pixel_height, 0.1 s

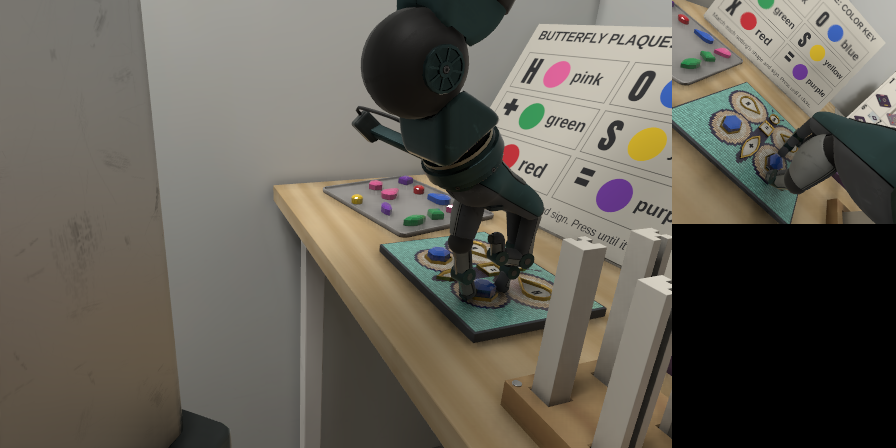R 154 234 447, -1 100 2, 92 0 39, 14, tips 16 27 125, 15 68 126, 7 44 68. Base. Camera 262, 1 37 93, 100 -3 0

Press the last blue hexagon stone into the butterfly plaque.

R485281028500500500501t500499500m499500504 B500500500
